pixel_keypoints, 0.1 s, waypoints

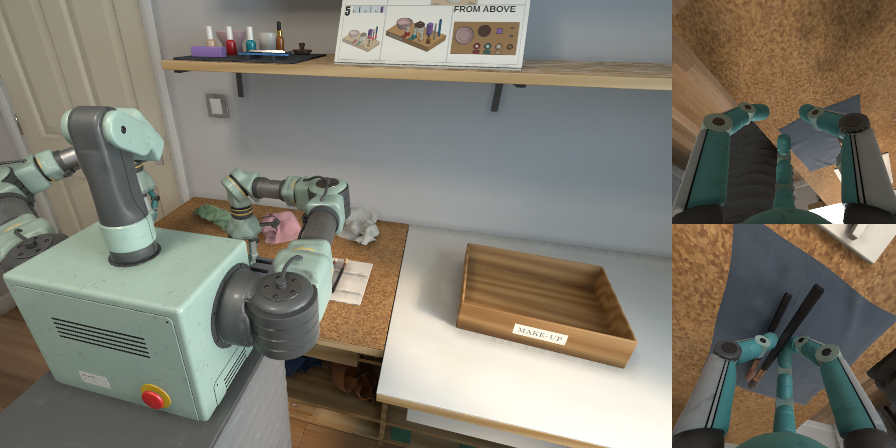R -259 107 1094, -1 88 47, -32 45 -83, 5, tips 0 -16 147, 6 4 146, -6 4 145. L -542 -12 1056, 0 88 48, 26 -46 85, 40, tips 0 28 147, 24 -14 146, -24 -14 146. Base. Camera 666, 1 -88 -47

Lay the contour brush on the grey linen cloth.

R406501502412552499410556505t500512494i489493493m512492492 L299434500t500500501i500500500m500500500
